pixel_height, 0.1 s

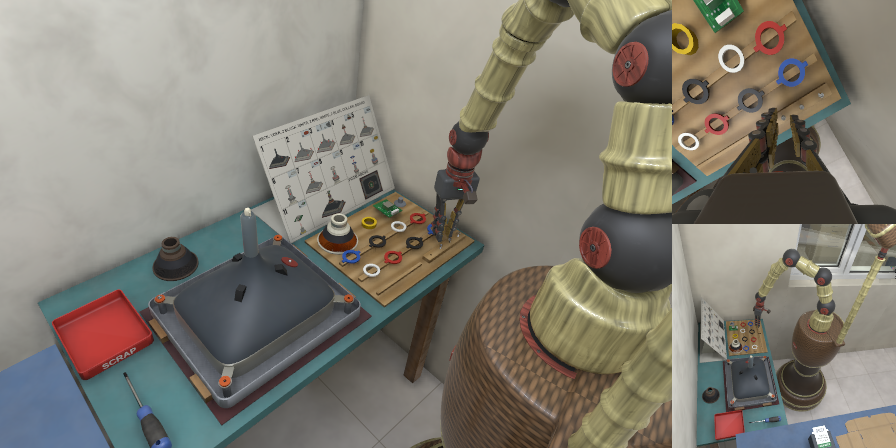R 320 767 927, 0 100 0, 98 0 20, 20. Base. Camera 834, 3 63 77, 100 -5 0

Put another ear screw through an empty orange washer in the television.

R442231063 B500500500
